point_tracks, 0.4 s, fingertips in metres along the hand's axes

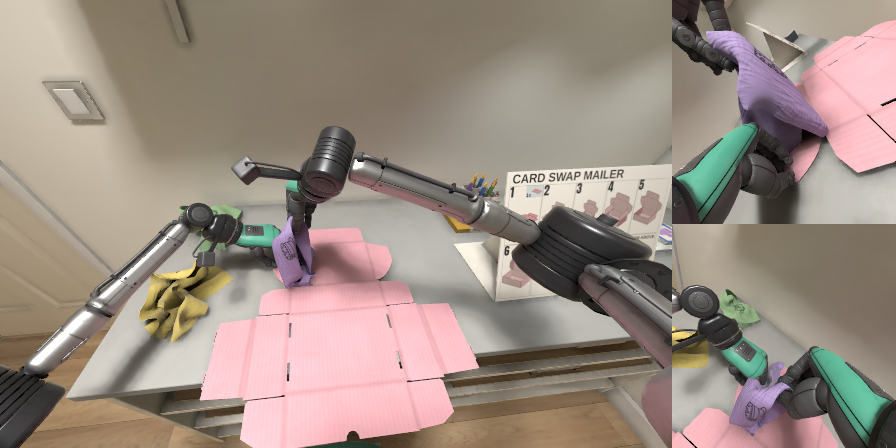R -85 4 472, -18 77 62, -29 -64 71, 0, tips 14 43 123, 22 51 126, 4 47 125, -12 47 121, -28 85 110. L -151 103 593, 17 71 69, -94 32 -10, 6, tips 14 -36 124, 21 -57 126, 3 -57 125, -13 -57 122, -28 -59 109. Base. Head -6 33. Camera 490, 1 -75 -66
0: (298.7, 172.9, 0.398)
1: (295.1, 227.8, 0.465)
2: (293.5, 221.7, 0.479)
3 thumb: (0.014, 0.043, 0.123)
4 index: (0.022, 0.051, 0.126)
5 middle: (0.004, 0.047, 0.125)
6 ring: (-0.012, 0.047, 0.121)
7 little: (-0.028, 0.085, 0.110)
10: (259.4, 230.8, 0.511)
11: (272.8, 263.6, 0.592)
12: (282.4, 260.3, 0.595)
13 thumb: (0.014, -0.036, 0.124)
14 index: (0.021, -0.057, 0.126)
15 middle: (0.003, -0.057, 0.125)
16 ring: (-0.013, -0.057, 0.122)
17 little: (-0.028, -0.059, 0.109)
base: (0.000, 0.000, 0.000)
head: (-0.102, 0.579)

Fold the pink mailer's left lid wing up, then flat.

0: (299.0, 170.7, 0.398)
1: (295.2, 226.1, 0.464)
2: (293.6, 220.0, 0.478)
3 thumb: (0.021, 0.078, 0.100)
4 index: (0.018, 0.025, 0.112)
5 middle: (0.005, 0.035, 0.118)
6 ring: (-0.012, 0.048, 0.121)
7 little: (-0.027, 0.085, 0.110)
10: (261.4, 238.6, 0.526)
11: (271.3, 270.8, 0.605)
12: (284.4, 266.4, 0.609)
13 thumb: (0.015, -0.026, 0.127)
14 index: (0.021, -0.058, 0.126)
15 middle: (0.004, -0.057, 0.124)
17 little: (-0.028, -0.060, 0.109)
head: (-0.099, 0.579)
